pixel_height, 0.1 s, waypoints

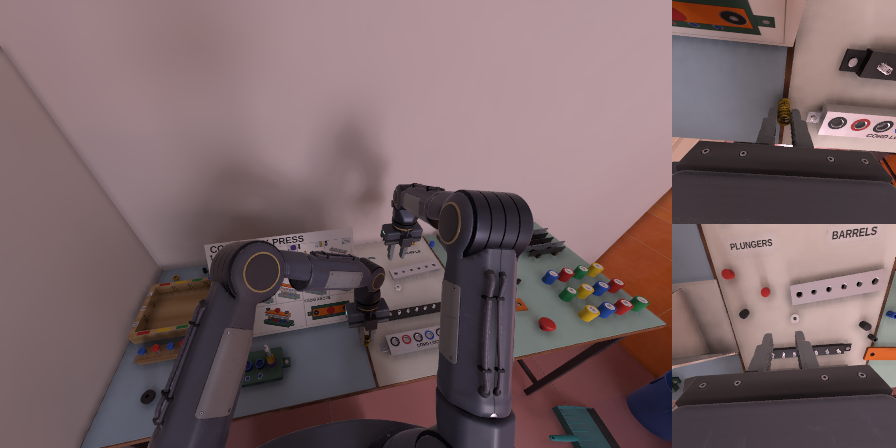R 195 579 537, 0 100 -1, 98 0 18, 29. L 88 700 326, 4 97 -26, 98 0 18, 17. Base. Camera 736, 0 64 77, 100 0 0

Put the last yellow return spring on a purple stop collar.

R395254157500500500500 L363333056501501500483 B501500500
